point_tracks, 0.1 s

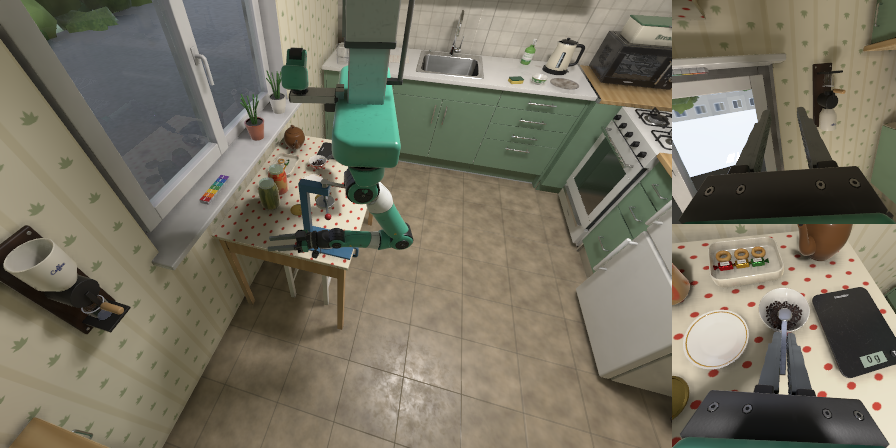R -37 -394 1775, -57 19 80, 57 -61 55, 8. L -240 73 1126, -99 9 6, 2 75 -67, 38. Base. Camera 1174, 0 -67 -75
0: (340.5, 148.6, 1.679)
1: (327.3, 157.6, 1.767)
2: (330.1, 155.3, 1.782)
10: (302.6, 239.9, 1.118)
11: (270.1, 248.7, 1.106)
12: (271.9, 236.6, 1.145)
base: (0.000, 0.000, 0.000)

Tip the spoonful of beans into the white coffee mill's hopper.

0: (337.5, 146.6, 1.690)
1: (326.4, 157.9, 1.782)
2: (328.5, 156.5, 1.794)
10: (302.5, 239.8, 1.118)
11: (270.0, 248.7, 1.107)
12: (271.9, 236.5, 1.145)
